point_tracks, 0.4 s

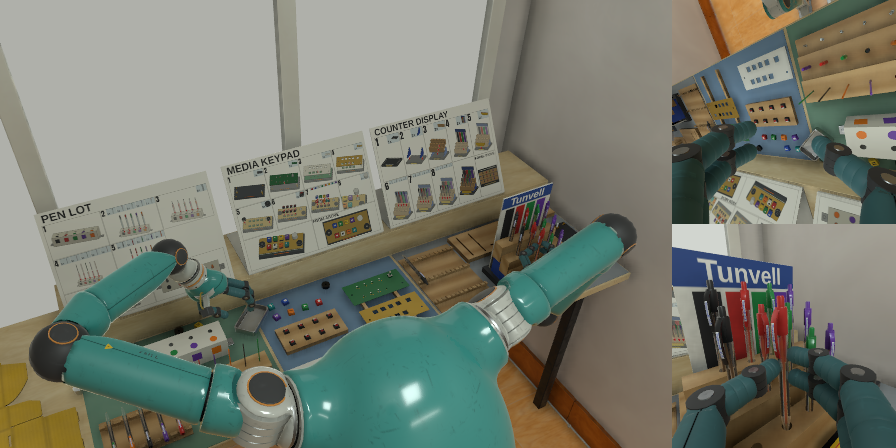R 550 65 1683, 22 -63 75, 98 12 -18, 5, tips 0 -12 145, 12 11 146, -12 10 146. L -224 188 1395, 44 53 73, -88 41 24, 50, tips 0 34 145, 12 -33 147, -12 -32 146. Base. Camera 1259, 0 -78 -63
0: (539.9, 278.0, 1.593)
1: (533.8, 246.7, 1.685)
2: (543.5, 247.9, 1.681)
3: (0.000, -0.012, 0.145)
4: (0.012, 0.011, 0.146)
5: (-0.012, 0.010, 0.146)
10: (202.7, 282.7, 1.308)
11: (221.8, 313.0, 1.404)
12: (248.0, 301.3, 1.387)
13: (0.000, 0.034, 0.145)
14: (0.012, -0.033, 0.147)
15: (-0.012, -0.032, 0.146)
base: (0.000, 0.000, 0.000)

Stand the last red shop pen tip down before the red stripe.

0: (539.3, 279.9, 1.601)
1: (534.3, 248.7, 1.693)
2: (541.9, 249.7, 1.689)
3: (0.000, -0.004, 0.141)
4: (0.012, 0.005, 0.144)
5: (-0.012, 0.005, 0.144)
10: (202.7, 282.7, 1.308)
11: (221.8, 312.9, 1.404)
12: (248.0, 301.3, 1.387)
14: (0.012, -0.032, 0.146)
15: (-0.012, -0.033, 0.146)
